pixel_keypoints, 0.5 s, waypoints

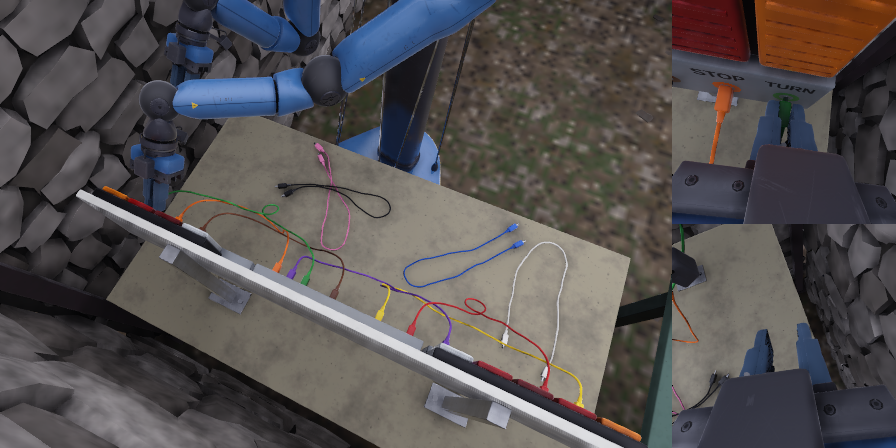R -359 -301 946, -35 79 50, -81 -53 26, 26. L -388 -42 870, -26 85 46, -90 -38 21, 12. Base. Camera 1042, -5 -37 -93

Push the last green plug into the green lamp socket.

R355229500 L319404496311478492318483495 B500500500
